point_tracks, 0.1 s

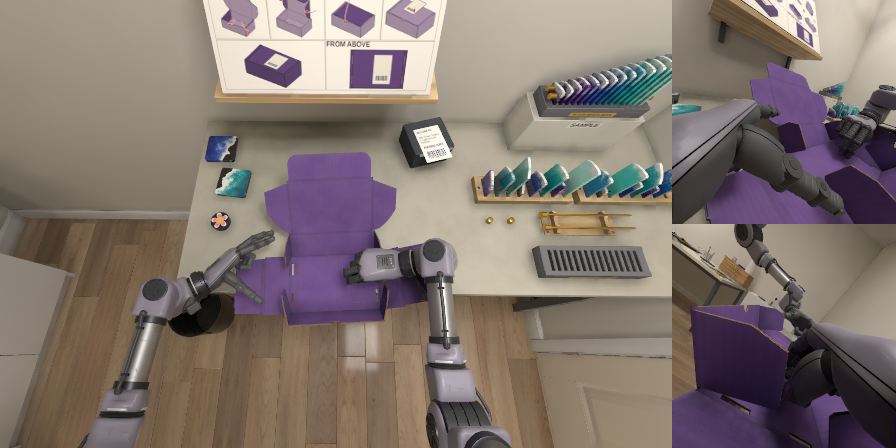R 50 143 794, -47 34 81, -88 -14 -45, 9, tips 16 37 122, 22 61 125, 5 61 125, -11 40 66, -27 38 59. L -176 114 765, 86 24 45, -23 97 -7, 96, tips 46 23 116, 28 -127 113, 5 -139 114, -11 -40 66, -27 -38 60. Base. Head 0 69. Camera 1661, 0 -36 -93
0: (381.8, 268.2, 0.696)
1: (358.8, 278.7, 0.800)
2: (349.4, 278.1, 0.787)
3: (0.016, 0.037, 0.122)
4: (0.022, 0.061, 0.125)
5: (0.005, 0.061, 0.125)
6: (-0.011, 0.040, 0.066)
7: (-0.027, 0.038, 0.059)
10: (214.3, 260.1, 0.710)
11: (258.5, 291.8, 0.761)
12: (270.0, 246.2, 0.769)
13: (0.046, 0.023, 0.116)
14: (0.028, -0.127, 0.113)
15: (0.005, -0.139, 0.114)
16: (-0.011, -0.040, 0.066)
17: (-0.027, -0.038, 0.060)
base: (0.000, 0.000, 0.000)
head: (-0.001, 1.201)

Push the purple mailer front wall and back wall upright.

0: (381.4, 270.2, 0.706)
1: (365.0, 280.7, 0.819)
2: (343.2, 279.4, 0.789)
3: (0.008, -0.001, 0.124)
7: (-0.027, 0.038, 0.060)
10: (217.3, 256.5, 0.720)
11: (261.5, 289.9, 0.757)
12: (271.9, 244.0, 0.782)
14: (0.028, -0.131, 0.110)
15: (0.005, -0.139, 0.115)
17: (-0.027, -0.038, 0.059)
